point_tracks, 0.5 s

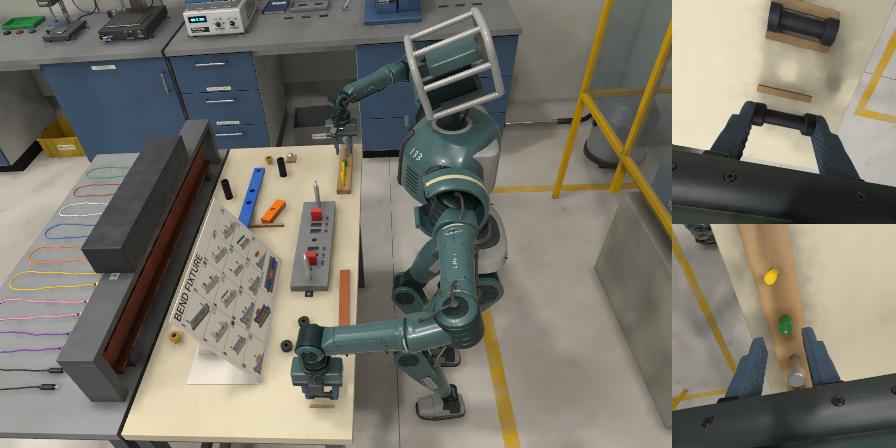R 30 -270 1790, 10 74 67, -99 3 11, 36. L -33 397 1145, 8 73 67, 99 -2 -10, 55. Base. Camera 1099, -9 -74 -67
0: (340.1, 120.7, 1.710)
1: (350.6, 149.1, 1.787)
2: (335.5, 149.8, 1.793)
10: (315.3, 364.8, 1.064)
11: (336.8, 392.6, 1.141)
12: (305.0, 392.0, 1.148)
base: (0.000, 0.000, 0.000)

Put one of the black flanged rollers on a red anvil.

0: (340.2, 120.7, 1.710)
1: (350.8, 149.0, 1.787)
2: (335.6, 149.8, 1.793)
10: (308.4, 327.9, 1.001)
11: (329.5, 359.9, 1.079)
12: (300.2, 359.6, 1.085)
